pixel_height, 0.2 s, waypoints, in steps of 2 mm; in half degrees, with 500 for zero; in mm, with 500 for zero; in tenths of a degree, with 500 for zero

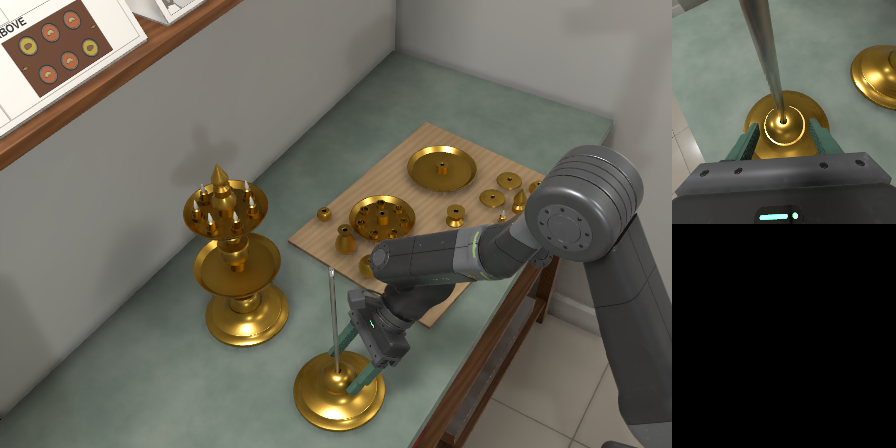R -25 1050 683, -59 77 -25, -38 0 92, 70. Base. Camera 1912, -3 72 70, 100 4 0

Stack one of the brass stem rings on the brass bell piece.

R361352440500500501500 B500499500
